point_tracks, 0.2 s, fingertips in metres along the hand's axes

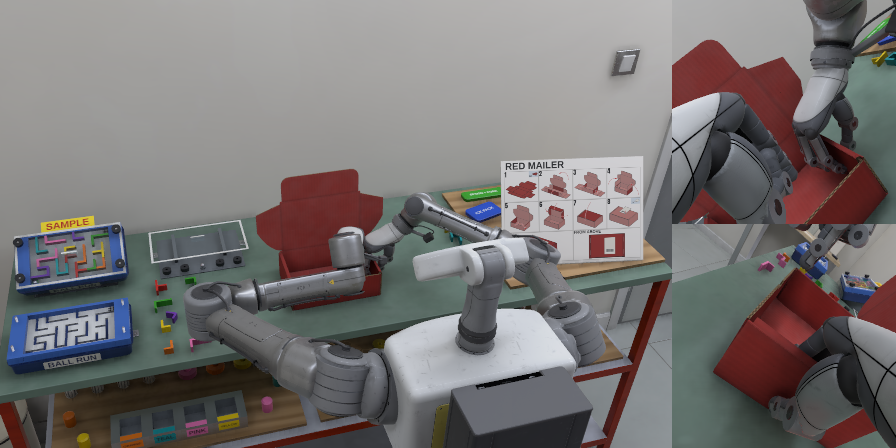R 103 134 1994, -16 83 54, -94 3 -33, 3, tips 18 44 131, 25 63 135, 6 64 134, -11 64 131. L 49 93 1864, 1 59 81, -6 81 -59, 0, tips 22 -48 88, 19 -52 134, 6 -47 80, -11 -43 71. Base. Camera 1274, 1 -82 -57
0: (380.0, 235.8, 1.930)
1: (375.5, 270.6, 1.998)
2: (367.9, 271.1, 1.990)
3 thumb: (0.018, 0.044, 0.131)
4 index: (0.025, 0.063, 0.135)
5 middle: (0.006, 0.064, 0.134)
6 ring: (-0.011, 0.064, 0.131)
10: (354.2, 232.0, 1.767)
11: (353.4, 261.8, 1.858)
12: (353.7, 255.4, 1.870)
13 thumb: (0.022, -0.048, 0.088)
14 index: (0.019, -0.052, 0.134)
15 middle: (0.006, -0.047, 0.080)
16 ring: (-0.011, -0.043, 0.071)
base: (0.000, 0.000, 0.000)

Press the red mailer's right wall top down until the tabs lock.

0: (380.3, 240.9, 1.937)
1: (375.9, 275.7, 2.004)
2: (369.2, 276.2, 1.997)
3 thumb: (0.020, 0.067, 0.121)
4 index: (0.023, 0.048, 0.129)
5 middle: (0.006, 0.057, 0.132)
6 ring: (-0.011, 0.059, 0.130)
10: (371.7, 233.2, 1.791)
11: (370.1, 262.6, 1.882)
12: (370.5, 256.3, 1.894)
13 thumb: (0.022, -0.048, 0.086)
16 ring: (-0.011, -0.043, 0.072)
